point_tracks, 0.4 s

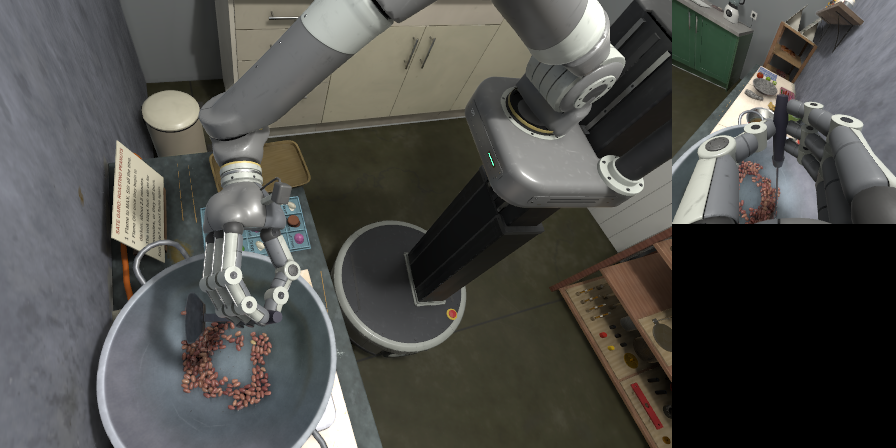R -108 116 503, 16 97 -19, -75 -1 -66, 9, tips 0 -22 175, 30 11 178, 0 11 178, -30 10 177. Base. Camera 950, 18 -48 -86
0: (245.9, 222.6, 0.527)
1: (265.1, 306.2, 0.513)
2: (245.9, 309.3, 0.494)
3: (0.000, -0.022, 0.175)
4: (0.030, 0.011, 0.178)
5: (0.000, 0.011, 0.178)
6: (-0.030, 0.010, 0.177)
base: (0.000, 0.000, 0.000)

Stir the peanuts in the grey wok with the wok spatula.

0: (243.3, 222.3, 0.526)
1: (259.4, 306.3, 0.513)
2: (246.5, 308.7, 0.500)
3: (0.000, 0.007, 0.161)
4: (0.030, -0.004, 0.171)
5: (0.000, -0.007, 0.169)
6: (-0.030, -0.002, 0.172)
